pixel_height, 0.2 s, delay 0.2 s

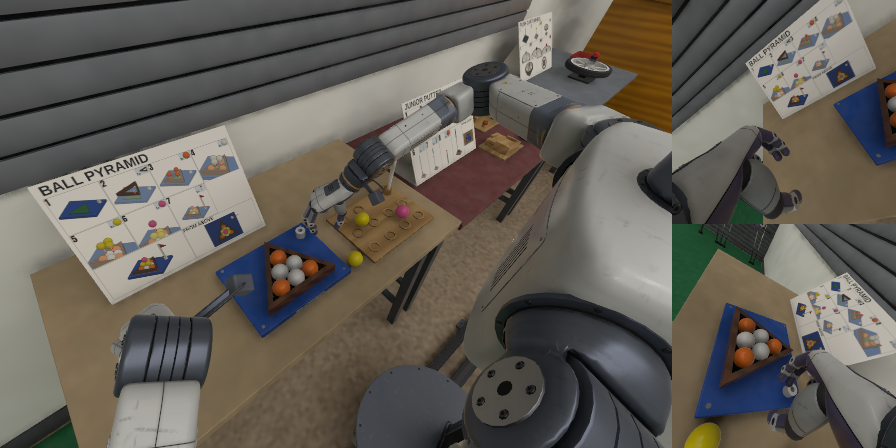R 7 593 532, 0 100 0, -98 0 -20, 43, tips 15 18 124, 24 76 126, 6 76 125, -10 41 64, -22 40 57. L -217 498 180, 0 100 1, 80 0 -60, 50, tips 15 -14 124, 23 -79 125, 6 -79 125, -10 -40 66, -21 -39 60. Base. Camera 691, 4 74 67, 100 -6 0

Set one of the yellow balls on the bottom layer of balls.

R352210088500500499501t500499500i500500500m500500500r500500501l501500501 L179347193500500500501t500501500i499499500m499500500r500501500l500500500 B500500500
